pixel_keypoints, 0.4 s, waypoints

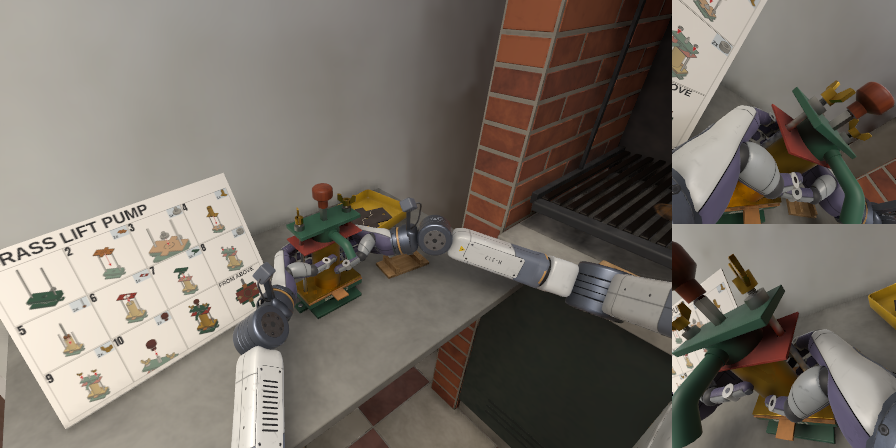R -8 77 790, -79 59 -15, -50 -48 72, 49, tips 16 15 124, 21 81 126, 5 79 125, -14 74 122, -28 76 109. L -31 56 759, 80 -32 51, 61 44 -66, 51, tips 15 -14 124, 20 -81 125, 3 -81 125, -14 -80 122, -27 -76 109. Base. Camera 592, -3 -84 -55

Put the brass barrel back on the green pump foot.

R538506501503567504488543498t500499500i500501500m500501500r500499500l500501500 L434576500494554502477531498t500501500i500499500m500499500r500499500l500499500
